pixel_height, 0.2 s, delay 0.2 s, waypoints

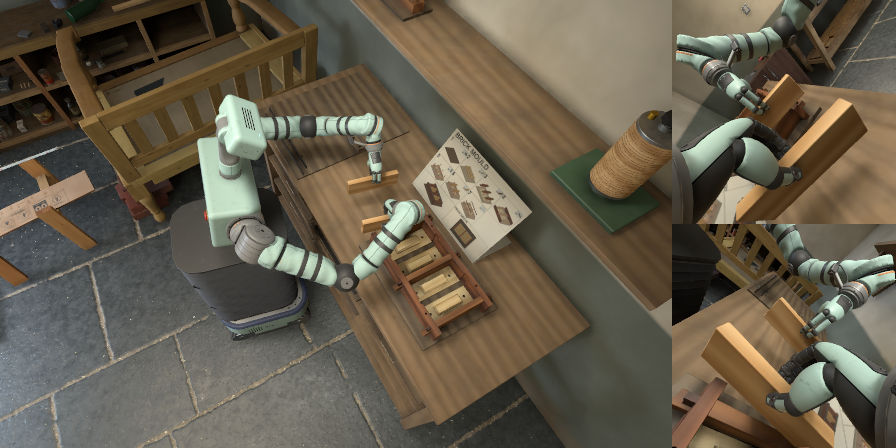R 188 1220 727, -1 100 0, -27 0 96, 16, tips 12 24 104, 17 52 105, 3 52 106. L 140 1218 898, 0 100 -1, -28 1 96, 16, tips 13 -25 105, 18 -53 105, 4 -54 105. Base. Camera 1388, 0 87 50, 100 0 0

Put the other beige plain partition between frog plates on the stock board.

R388216169500501500485t500510497i501495499m500496499 L372177171501501500485t501490497i500506498m499504499 B514391533
